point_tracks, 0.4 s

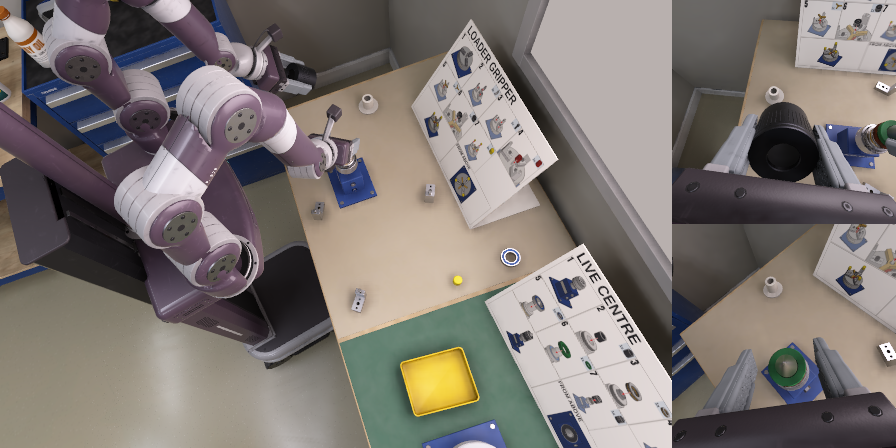R 12 -196 1023, 31 -34 89, 94 23 -25, 64. L -85 -355 1040, 71 -2 71, 29 92 -26, 58. Base. Camera 1085, -15 -37 -92
0: (323.2, 150.5, 0.917)
1: (323.9, 137.7, 1.034)
2: (356.9, 144.0, 1.013)
10: (258.7, 64.8, 0.955)
11: (304.3, 90.0, 1.030)
12: (295.7, 63.3, 1.050)
base: (0.000, 0.000, 0.000)

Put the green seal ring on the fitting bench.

0: (324.8, 154.2, 0.935)
1: (326.4, 141.4, 1.051)
2: (356.5, 147.3, 1.032)
10: (258.6, 64.6, 0.955)
11: (303.6, 88.1, 1.030)
12: (296.1, 64.8, 1.048)
